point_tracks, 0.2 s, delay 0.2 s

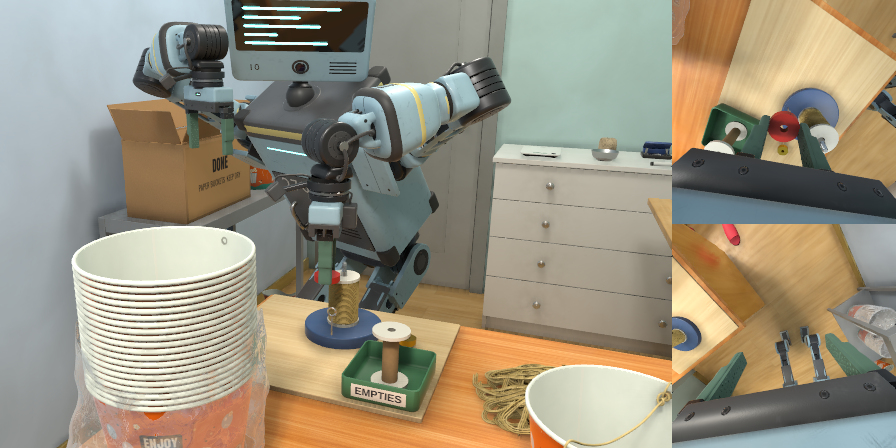R -264 -165 1267, -1 96 27, -72 -20 67, 110. L -15 77 974, -3 97 26, 10 -26 96, 39. Base. Camera 485, 2 -96 -27
0: (206.8, 86.1, 1.234)
1: (227.9, 148.2, 1.223)
2: (192.0, 141.2, 1.310)
10: (327.6, 198.0, 0.943)
11: (328.0, 264.6, 1.003)
12: (323.8, 276.9, 0.946)
base: (0.000, 0.000, 0.000)

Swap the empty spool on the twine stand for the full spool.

0: (206.9, 86.0, 1.234)
1: (227.9, 148.2, 1.223)
2: (192.0, 141.2, 1.310)
10: (344.3, 175.3, 0.993)
11: (343.9, 240.6, 1.049)
12: (341.2, 249.3, 1.001)
